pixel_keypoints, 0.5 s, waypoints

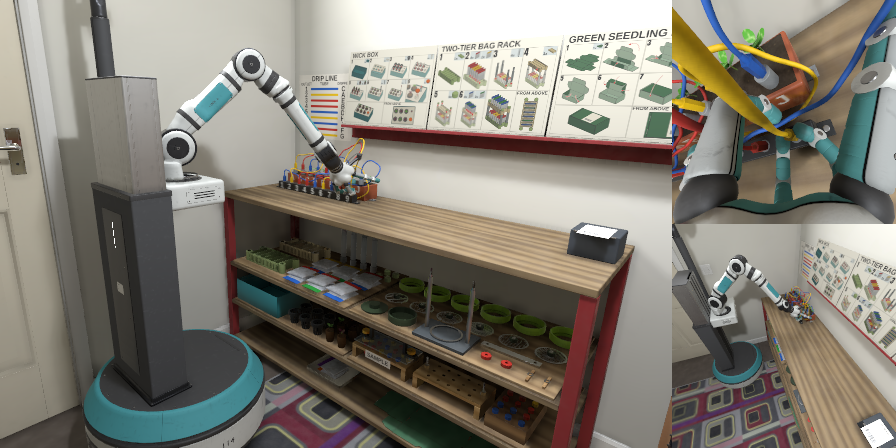R 70 -152 1800, 44 46 77, -35 88 -33, 20, tips 0 -18 133, 113 -37 129, 12 14 132, -11 13 131, -111 -36 129. Base. Camera 1173, 2 -96 -27

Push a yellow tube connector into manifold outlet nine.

R503421500518434503513456497t500487499i500500500m495522498r503525500l499501501 B500500500
